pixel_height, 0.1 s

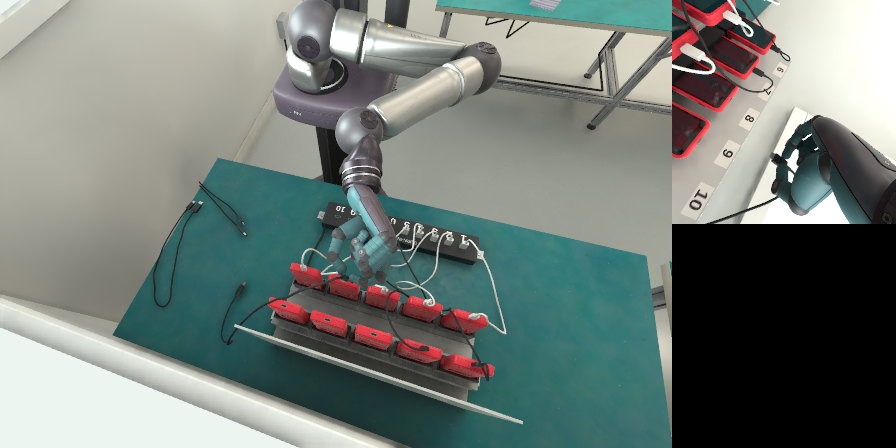R -13 437 130, -59 22 -78, 80 0 -60, 2, tips 18 34 107, 19 57 108, 6 45 63, -10 43 56, -22 42 51. Base. Camera 754, -5 89 45, 100 6 0

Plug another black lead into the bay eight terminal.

R344271330505518501498t501513492i502490494m500500500r500500500l500500500 B500500500
